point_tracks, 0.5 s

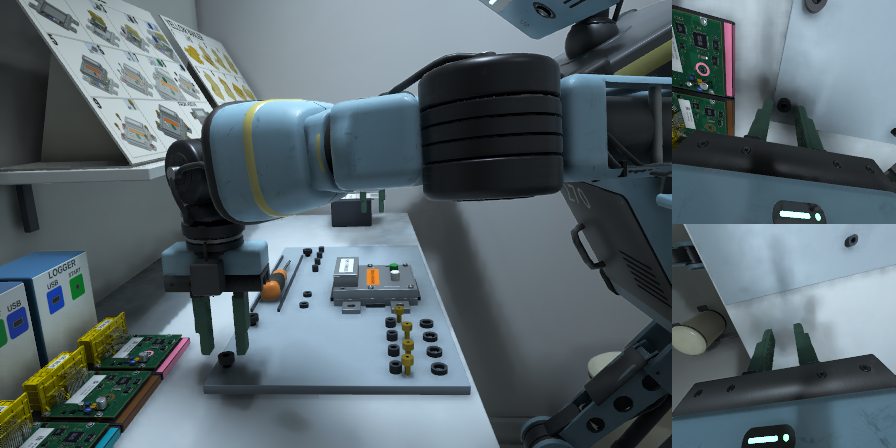R 84 -39 1088, 3 97 23, -100 1 6, 28. L -134 142 569, 3 97 23, 100 -2 -7, 32. Base. Camera 308, -4 -97 -23
0: (371.1, 153.2, 1.061)
1: (382.1, 205.7, 1.087)
2: (361.2, 206.0, 1.090)
10: (214.7, 245.4, 0.542)
11: (244.9, 341.6, 0.567)
12: (202.7, 341.5, 0.571)
base: (0.000, 0.000, 0.000)

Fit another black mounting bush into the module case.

0: (371.1, 153.2, 1.060)
1: (382.0, 205.6, 1.087)
2: (361.2, 206.0, 1.090)
10: (215.8, 255.1, 0.544)
11: (245.7, 350.4, 0.570)
12: (203.7, 350.3, 0.574)
